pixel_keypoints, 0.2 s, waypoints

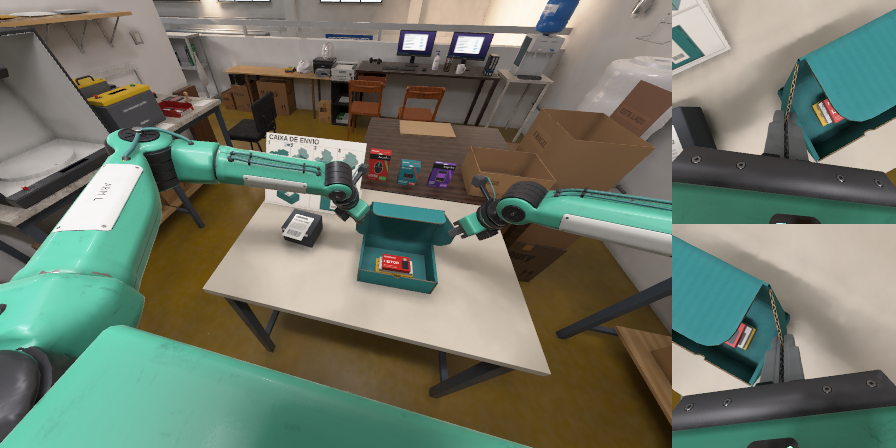R 347 25 658, -18 33 93, 90 -32 29, 2. L 70 -14 698, 32 41 85, 66 55 -51, 2. Base. Camera 681, 0 -69 -73

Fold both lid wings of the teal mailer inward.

R643494498611515504615513498 L516469489526497500522494492 B500500500
